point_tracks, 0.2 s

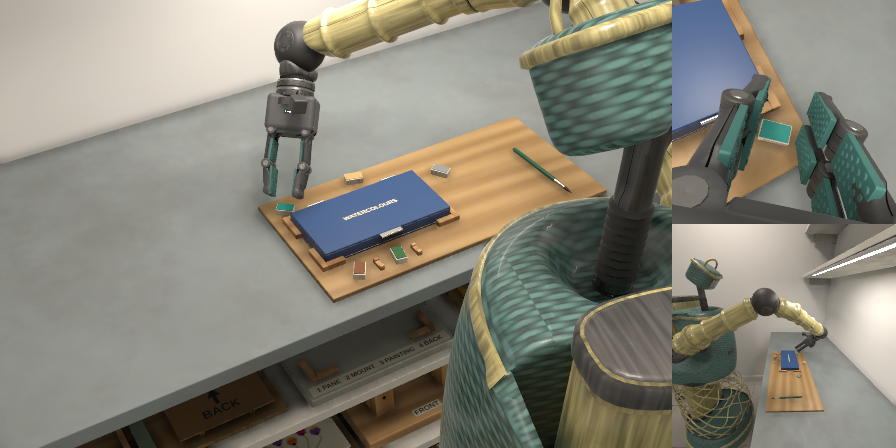R -84 -63 1641, -11 99 -6, -98 -10 14, 34. Camera 1827, -1 -77 -64
0: (291.8, 112.4, 1.647)
1: (299.7, 186.2, 1.637)
2: (267.5, 183.1, 1.644)

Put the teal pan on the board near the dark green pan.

0: (292.0, 118.0, 1.654)
1: (299.8, 191.5, 1.644)
2: (267.8, 188.4, 1.651)
